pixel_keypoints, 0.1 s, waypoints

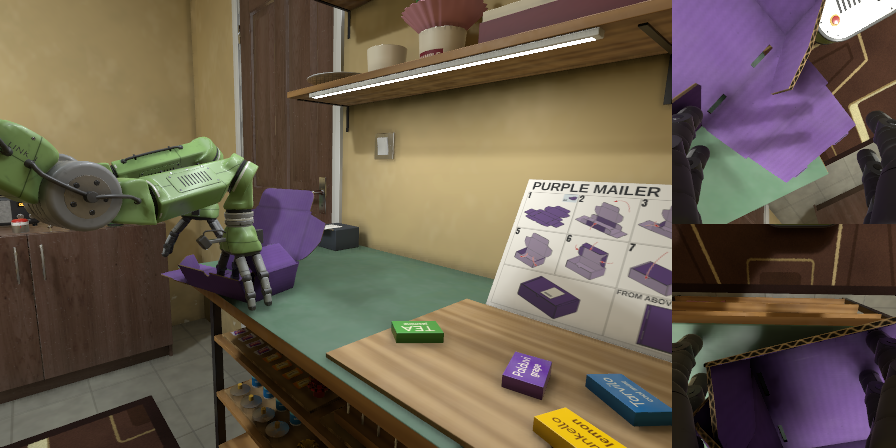R -203 150 823, 1 99 15, -66 -10 74, 126, tips 19 -74 147, 18 74 146, -18 74 147, -18 -74 147. L -363 75 994, -11 99 12, -98 -8 -19, 126, tips 18 74 147, 18 -74 147, -18 -74 147, -18 74 147. Base. Camera 1136, 1 -99 -16

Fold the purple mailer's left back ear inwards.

R403523502422616502392595495t500501500i500495502m500497501r500501500 L347469527317533533374536532i500499499m500499499r500500500 B500500500
